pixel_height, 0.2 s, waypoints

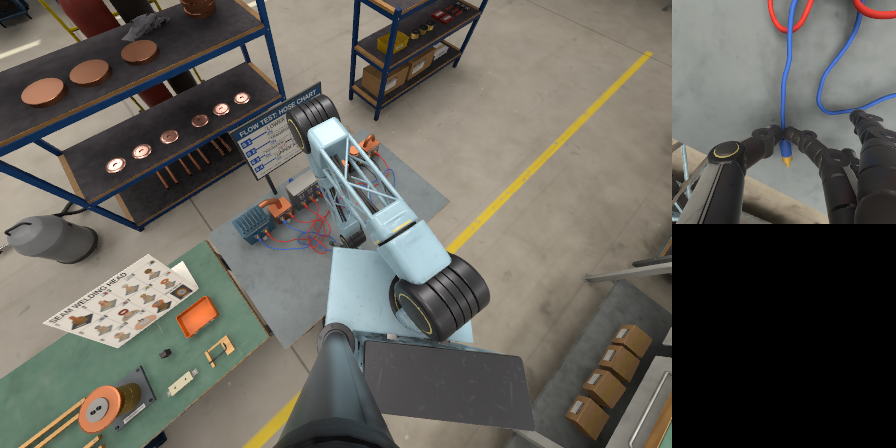R 70 1131 294, 1 100 1, 28 -1 96, 0, tips 0 -13 177, 30 95 177, 0 9 179, -30 95 176. Base. Head 5 68. Camera 1175, 0 92 38, 100 0 0

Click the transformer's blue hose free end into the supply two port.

R351252044500489500500t500522489i500500500m500467481r500500500 B500500500 E499500
